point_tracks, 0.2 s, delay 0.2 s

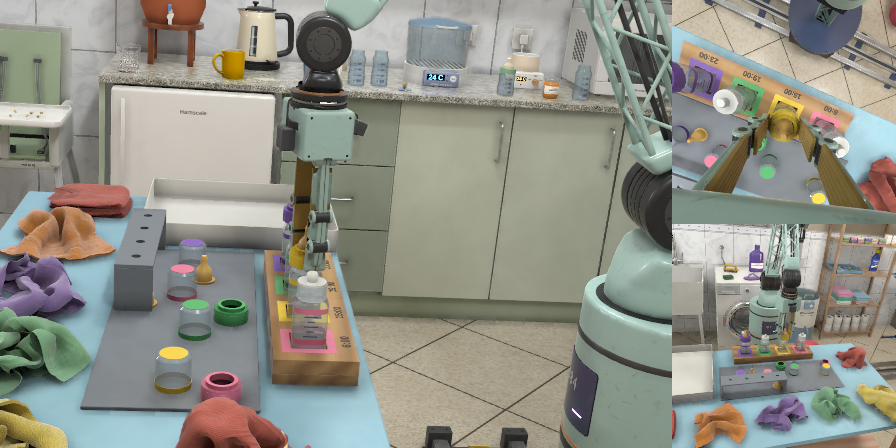R -46 41 1571, -8 95 31, 35 32 -88, 58. Base. Camera 683, 8 -95 -31
0: (312.1, 177.3, 1.534)
1: (299.3, 240.0, 1.606)
2: (314.7, 256.2, 1.537)
base: (0.000, 0.000, 0.000)

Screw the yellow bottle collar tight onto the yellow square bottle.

0: (312.1, 177.9, 1.534)
1: (298.1, 239.1, 1.613)
2: (316.0, 258.5, 1.531)
